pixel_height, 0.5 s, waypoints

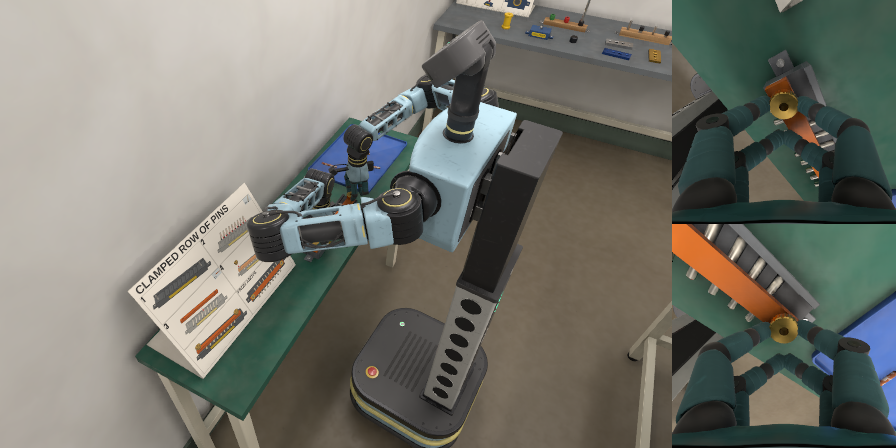R 74 1076 1185, 1 100 1, -26 -1 97, 20, tips 17 -18 130, 19 18 131, -19 5 126, -19 -5 126. L -38 1076 983, 1 100 -1, -57 1 82, 20, tips 19 18 130, 19 -19 131, -19 -5 126, -19 5 126. Base. Camera 1134, 0 72 70, 100 -1 0

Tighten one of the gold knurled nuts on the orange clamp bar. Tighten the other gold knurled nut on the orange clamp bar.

R355192059500500500485t501532483i501453463m500470477r500530477 L321238058500520500485t499469484i501546465m500530476r500470477 B500500500
